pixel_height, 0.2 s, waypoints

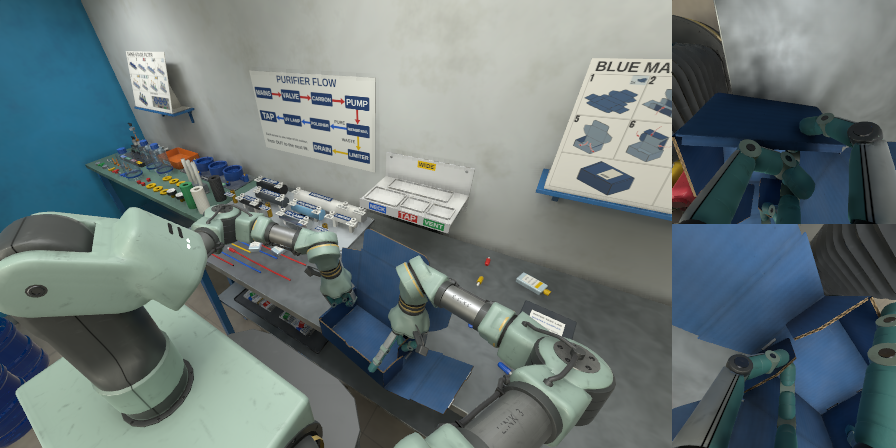R 117 720 433, -7 100 -6, -91 -4 41, 65, tips 0 -2 143, 94 52 132, -7 9 140. L -30 721 574, 17 98 4, 4 -4 100, 24, tips 0 28 138, -19 7 93, -10 7 146. Base. Camera 784, -5 59 80, 100 8 0

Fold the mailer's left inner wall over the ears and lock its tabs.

R403346062500500499501t500516487i496499503m511486490 L344304063500500500496t500495497i500500500m503501499 B500500500
